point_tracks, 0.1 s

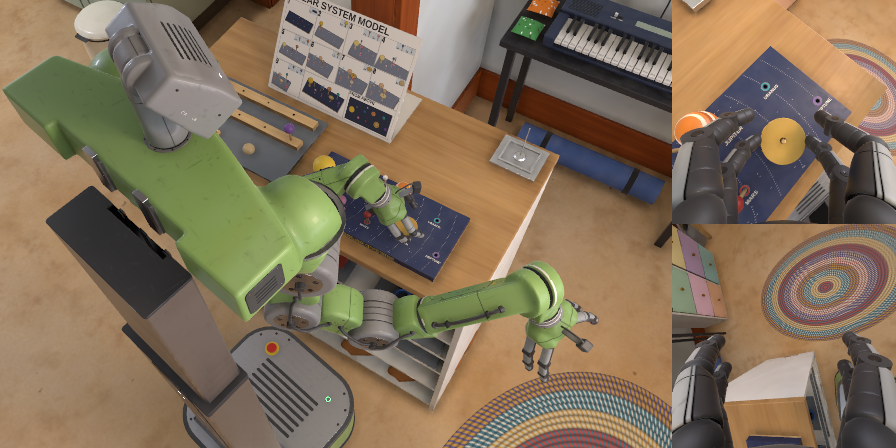R 437 230 1229, 45 49 75, -67 74 -8, 126, tips 18 -74 147, 18 74 147, -18 74 147, -18 -74 147. L 179 -4 1530, 53 38 76, 14 84 -52, 65, tips 18 41 146, 18 -40 146, -18 -35 151, -18 34 151. Base. Camera 2260, -3 -52 -85
0: (547.9, 318.4, 1.139)
1: (584.1, 313.6, 1.235)
2: (535.5, 370.1, 1.223)
3: (0.018, -0.074, 0.147)
4: (0.018, 0.074, 0.147)
5: (-0.018, 0.074, 0.147)
6: (-0.018, -0.074, 0.147)
10: (385.9, 201.2, 1.439)
11: (412.8, 236.5, 1.508)
12: (405.8, 206.7, 1.553)
13: (0.018, 0.041, 0.146)
14: (0.018, -0.040, 0.146)
15: (-0.018, -0.035, 0.151)
16: (-0.018, 0.034, 0.151)
base: (0.000, 0.000, 0.000)

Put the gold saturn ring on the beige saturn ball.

0: (547.8, 318.3, 1.139)
1: (584.0, 313.6, 1.235)
2: (535.5, 370.0, 1.223)
10: (386.2, 196.7, 1.424)
11: (413.4, 232.8, 1.492)
12: (406.2, 202.4, 1.537)
13: (0.018, 0.042, 0.146)
14: (0.018, -0.041, 0.146)
15: (-0.018, -0.036, 0.152)
16: (-0.018, 0.035, 0.151)
